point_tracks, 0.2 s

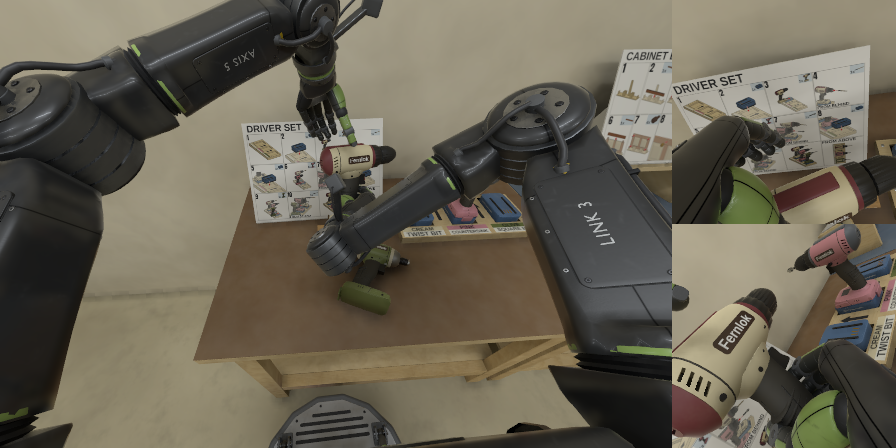R 21 -78 553, -36 -44 82, 93 -20 30, 13, tips 14 30 122, 21 63 124, 3 53 125, -12 54 121, -27 88 109. L 9 -188 485, 38 69 61, 39 48 -79, 94, tips 15 8 124, 21 -101 125, 4 -101 126, -13 -101 122, -27 -98 106. Base. Camera 539, 0 -70 -71
0: (367.4, 210.5, 0.454)
1: (337.3, 191.7, 0.548)
2: (350.1, 189.5, 0.558)
3: (0.014, 0.030, 0.122)
4: (0.021, 0.063, 0.124)
5: (0.003, 0.053, 0.125)
6: (-0.012, 0.054, 0.121)
7: (-0.027, 0.088, 0.109)
10: (314.9, 71.5, 0.411)
11: (351.5, 139.2, 0.440)
12: (329.5, 129.5, 0.529)
13: (0.015, 0.008, 0.124)
14: (0.021, -0.101, 0.125)
15: (0.004, -0.101, 0.126)
16: (-0.013, -0.101, 0.122)
17: (-0.027, -0.098, 0.106)
base: (0.000, 0.000, 0.000)

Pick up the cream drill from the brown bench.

0: (367.4, 209.8, 0.452)
1: (339.9, 190.6, 0.547)
2: (347.6, 189.3, 0.553)
3: (0.018, 0.064, 0.108)
4: (0.020, 0.041, 0.116)
5: (0.004, 0.043, 0.121)
6: (-0.011, 0.049, 0.119)
7: (-0.029, 0.089, 0.109)
10: (317.9, 76.0, 0.415)
11: (352.8, 142.1, 0.447)
12: (332.8, 133.6, 0.528)
13: (0.015, 0.002, 0.124)
14: (0.021, -0.095, 0.125)
15: (0.004, -0.092, 0.125)
16: (-0.013, -0.096, 0.122)
17: (-0.027, -0.094, 0.108)
